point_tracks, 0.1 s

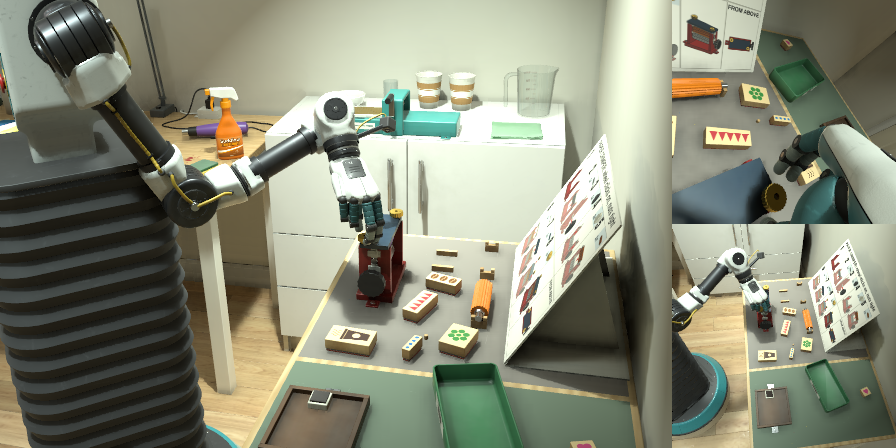R 53 14 1376, 4 91 42, 35 38 -86, 42, tips 15 18 125, 24 74 125, 6 76 125, -10 40 66, -22 39 60. Base. Camera 728, -4 -91 -42
0: (362.7, 169.3, 1.325)
1: (357.7, 224.0, 1.402)
2: (370.6, 237.2, 1.349)
3: (0.015, 0.018, 0.125)
4: (0.024, 0.074, 0.125)
5: (0.006, 0.076, 0.125)
6: (-0.010, 0.040, 0.066)
7: (-0.022, 0.039, 0.060)
base: (0.000, 0.000, 0.000)

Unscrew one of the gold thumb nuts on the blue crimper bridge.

0: (363.0, 172.7, 1.327)
1: (358.5, 227.8, 1.401)
2: (370.1, 239.7, 1.354)
3: (0.015, 0.021, 0.124)
4: (0.024, 0.073, 0.125)
5: (0.006, 0.074, 0.125)
6: (-0.010, 0.041, 0.067)
7: (-0.021, 0.039, 0.060)
